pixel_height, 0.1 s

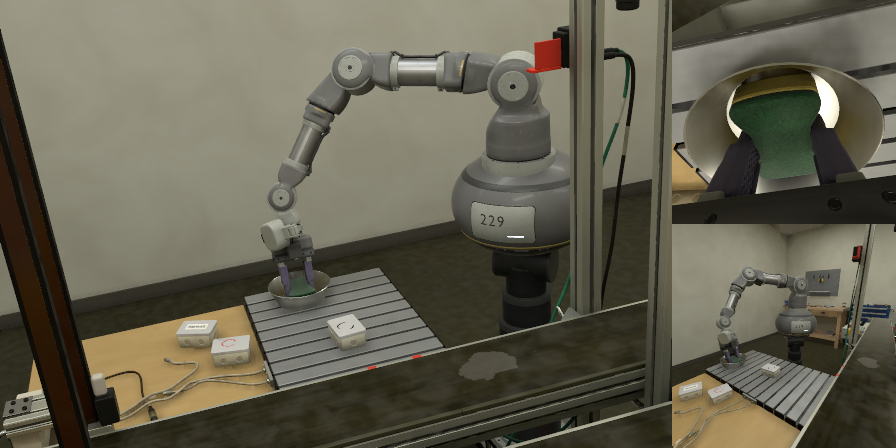R -180 824 1714, 7 96 -27, 97 0 26, 47. Camera 853, -4 36 93, 99 11 0

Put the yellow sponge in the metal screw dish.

R298288027500500500531
